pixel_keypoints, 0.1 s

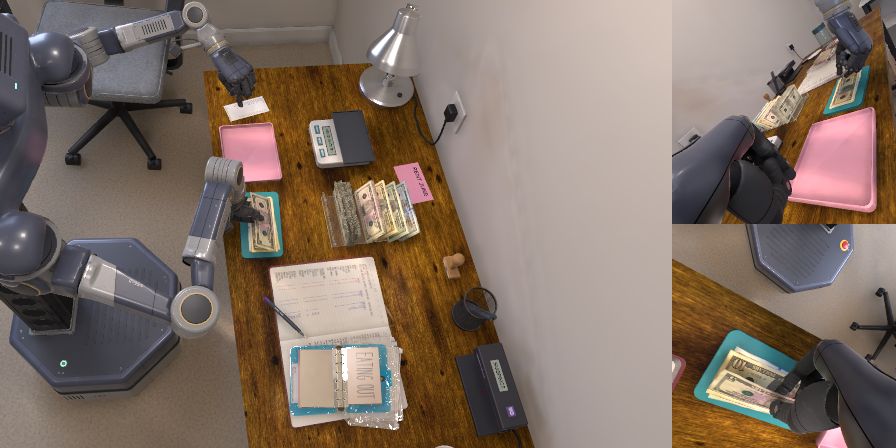R -199 -14 1421, 62 27 74, -79 20 58, 0, tips 15 38 125, 16 56 126, 7 43 73, -9 40 64, -21 39 58. L -257 -327 1530, 15 72 68, -68 -42 60, 0, tips 21 -44 80, 17 -48 125, 6 -43 75, -10 -41 66, -22 -39 60. Base. Camera 1317, 14 -47 -87

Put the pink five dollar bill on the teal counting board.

R384469499425488497417492500t500491499i499508499m500500501r500500502l500500502 L391257500t501500500i500500500m500500500r500500501l500500500
